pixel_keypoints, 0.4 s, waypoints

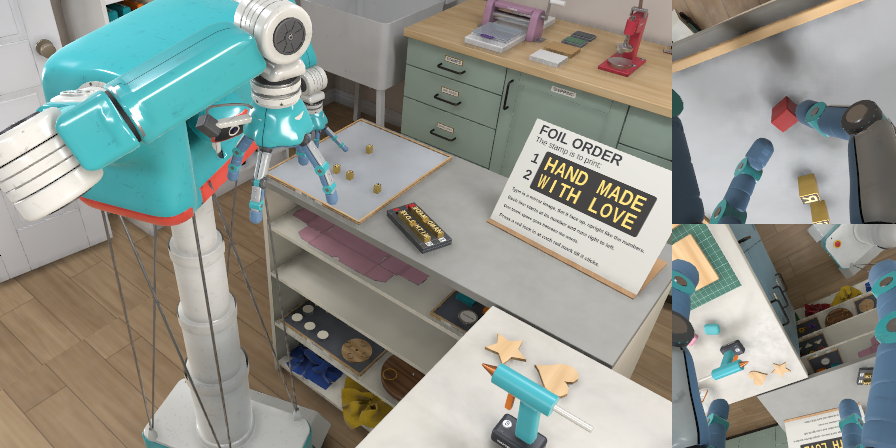R -73 -53 836, -1 79 61, 37 -56 74, 126, tips 0 -73 123, 72 0 123, 0 72 123, -72 0 123. L -65 -222 1846, 2 80 60, 27 -58 77, 27, tips 0 20 123, 93 0 112, 0 -20 123, -97 0 108. Base. Camera 990, 1 -79 -61

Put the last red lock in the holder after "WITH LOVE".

R440318500r500500500 L476337505479388503476397506t500496500i503500497m500505500r500500500 B500500500
